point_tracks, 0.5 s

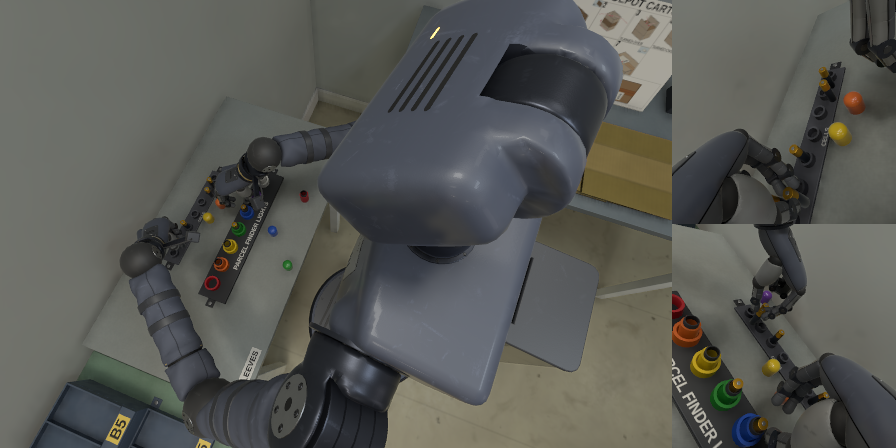R -258 -62 900, -1 34 94, -100 6 -3, 21, tips 15 29 124, 24 65 125, 7 65 125, -10 41 59, -22 40 54. L -418 44 891, -1 34 94, 41 86 -31, 7, tips 15 -35 125, 24 -56 126, 7 -58 125, -10 -40 66, -22 -39 59. Base. Camera 1777, 0 -34 -94
0: (224.5, 179.0, 0.787)
1: (245.8, 199.4, 0.900)
2: (230.4, 200.3, 0.899)
3: (0.015, 0.029, 0.124)
4: (0.024, 0.065, 0.125)
5: (0.007, 0.065, 0.125)
6: (-0.010, 0.041, 0.059)
7: (-0.022, 0.040, 0.054)
10: (153.5, 224.3, 0.778)
11: (177.5, 244.2, 0.887)
12: (174.8, 235.3, 0.895)
13: (0.015, -0.035, 0.125)
14: (0.024, -0.056, 0.126)
15: (0.007, -0.058, 0.125)
16: (-0.010, -0.040, 0.066)
17: (-0.022, -0.039, 0.059)
base: (0.000, 0.000, 0.000)

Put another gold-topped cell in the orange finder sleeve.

0: (197.9, 156.3, 0.798)
1: (222.5, 179.6, 0.911)
2: (207.0, 179.8, 0.911)
4: (0.024, 0.066, 0.125)
6: (-0.010, 0.040, 0.065)
7: (-0.022, 0.040, 0.058)
10: (167.1, 230.3, 0.720)
11: (191.2, 249.3, 0.830)
12: (188.2, 242.5, 0.836)
13: (0.016, -0.049, 0.121)
14: (0.022, -0.050, 0.123)
15: (0.006, -0.049, 0.123)
16: (-0.010, -0.040, 0.060)
17: (-0.020, -0.040, 0.054)
